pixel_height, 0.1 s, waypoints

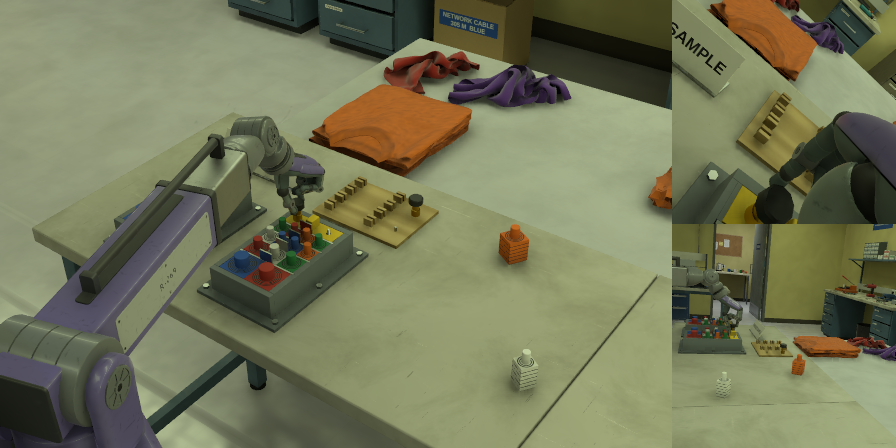R -104 1015 1511, 0 100 0, 62 0 78, 7, tips 8 29 122, 21 67 123, 6 35 80, -8 30 75, -17 31 65. Base. Camera 1115, -2 58 82, 100 3 0

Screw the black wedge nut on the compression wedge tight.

R296201101499501501494t509504499i494496499m500500500r500500499l500500500 B500500500
